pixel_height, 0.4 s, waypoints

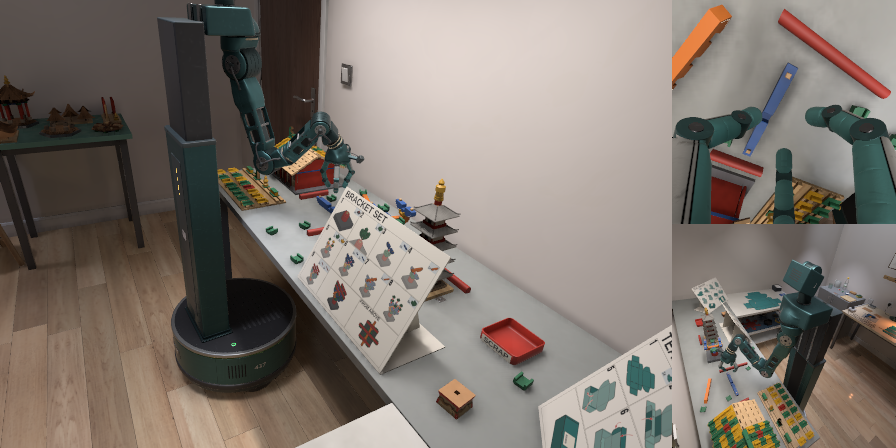R 32 600 1489, 1 100 0, -88 0 -47, 50, tips 0 -34 152, 29 17 153, -29 17 152. Base. Camera 729, 2 45 89, 100 -5 0

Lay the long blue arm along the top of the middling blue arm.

R326188084500495500501t500500500i500500500m499500500 B500500500
